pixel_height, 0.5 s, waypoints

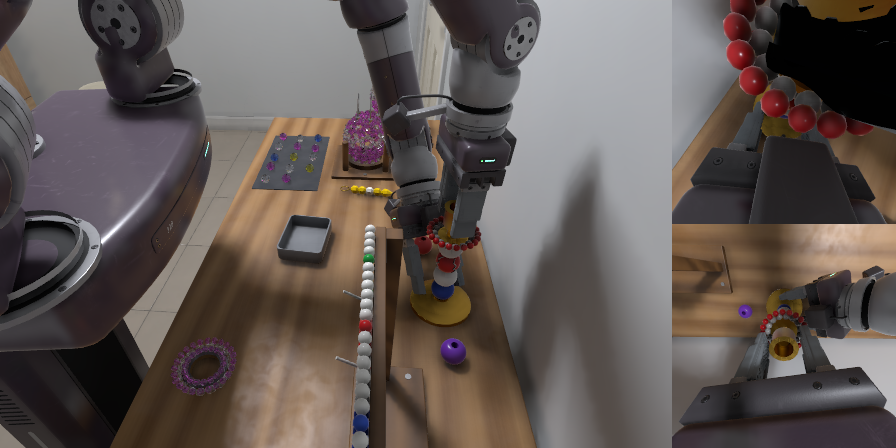R 148 330 431, -1 100 0, -10 0 100, 43. L 145 471 448, 17 73 -66, -97 0 -26, 53. Base. Camera 501, -1 62 78, 100 2 0

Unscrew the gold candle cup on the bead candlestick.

R456215170499629500500 L436283025501500500499 B500500500
